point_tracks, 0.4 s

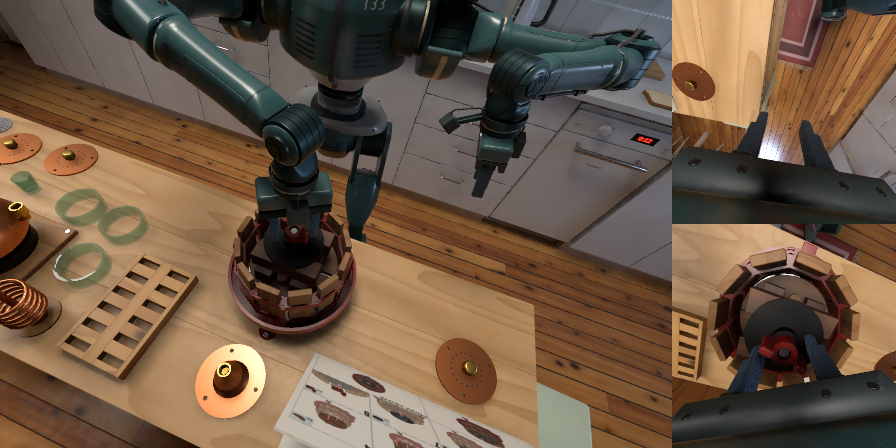R -74 13 556, -11 60 80, 97 -11 22, 54. L 284 -82 618, 8 65 76, 34 -73 59, 42. Base. Camera 653, 11 -59 -80
0: (293.2, 183.6, 0.461)
1: (272.1, 233.0, 0.548)
2: (313.6, 228.0, 0.564)
10: (497.9, 128.2, 0.527)
11: (479.5, 171.4, 0.636)
12: (477.3, 192.0, 0.599)
base: (0.000, 0.000, 0.000)

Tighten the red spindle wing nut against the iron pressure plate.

0: (292.4, 158.0, 0.427)
1: (270.0, 215.0, 0.515)
2: (314.2, 210.2, 0.531)
10: (497.9, 128.1, 0.527)
11: (479.6, 171.3, 0.636)
12: (477.3, 192.0, 0.599)
